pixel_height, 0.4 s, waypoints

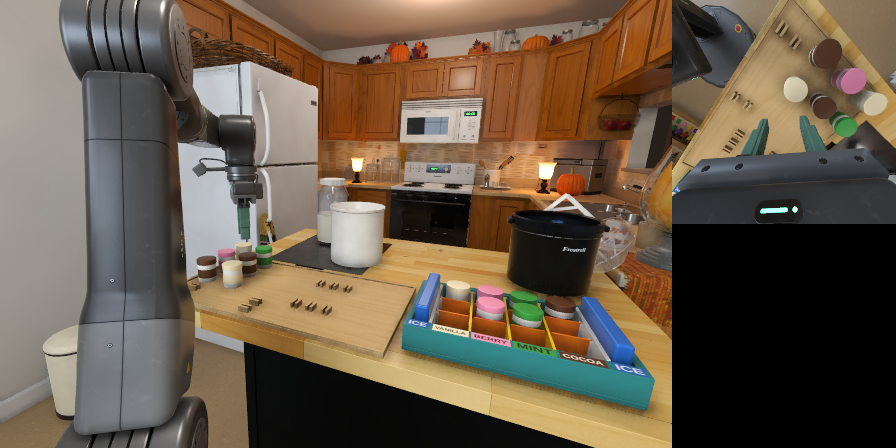R -213 187 744, 0 100 0, -36 0 93, 44. Base. Camera 337, 0 22 98, 100 -2 0

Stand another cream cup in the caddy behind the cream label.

R231248102500500500516 B500500500
